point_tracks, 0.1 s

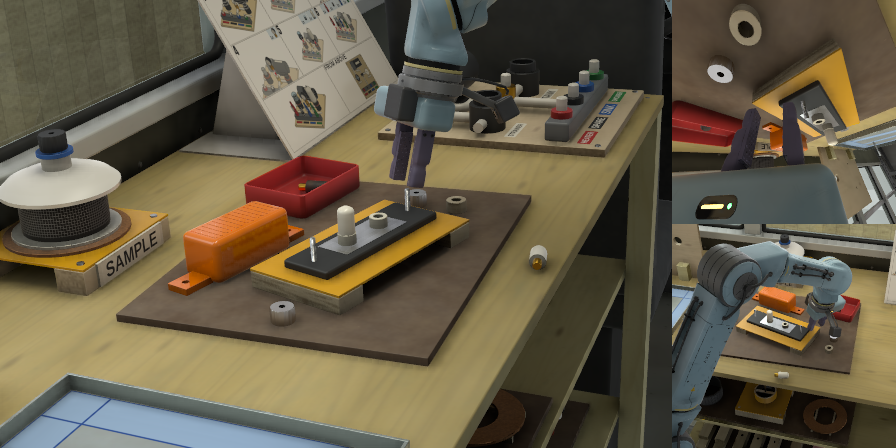R 85 -53 1184, -16 97 20, 45 25 -86, 28. Camera 1331, -6 -92 -38
0: (432.8, 64.6, 1.160)
1: (402.2, 169.5, 1.205)
2: (424.7, 178.8, 1.164)

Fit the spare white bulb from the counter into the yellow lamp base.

0: (471.1, 70.8, 1.145)
1: (438.4, 180.7, 1.173)
2: (472.8, 186.5, 1.139)
